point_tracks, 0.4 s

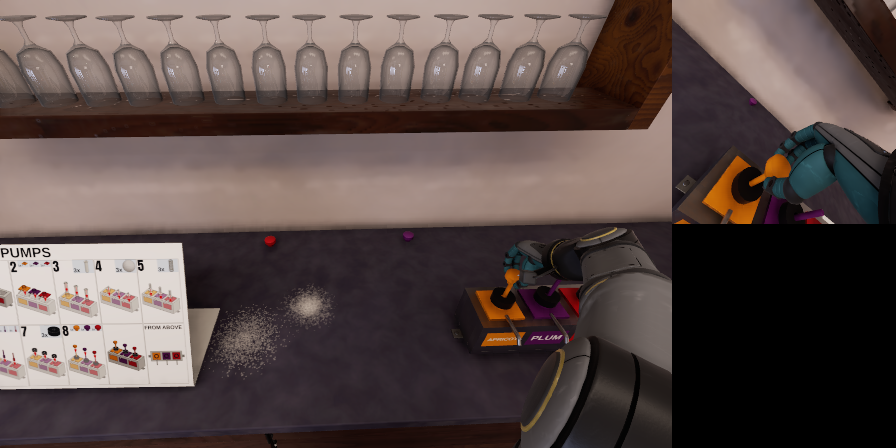R 352 103 609, 0 71 70, 7 -70 71, 25, tips 14 20 104, 20 57 105, 3 58 105. Base. Camera 662, 0 -78 -63
0: (542.5, 232.9, 0.525)
1: (517.8, 284.6, 0.593)
2: (509.9, 266.0, 0.625)
3: (0.014, 0.020, 0.104)
4: (0.020, 0.057, 0.105)
5: (0.003, 0.058, 0.105)
base: (0.000, 0.000, 0.000)

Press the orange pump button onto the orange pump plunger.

0: (542.1, 233.8, 0.527)
1: (516.1, 282.4, 0.600)
2: (510.7, 269.9, 0.621)
3: (0.016, 0.050, 0.092)
4: (0.017, 0.036, 0.098)
5: (0.004, 0.047, 0.102)
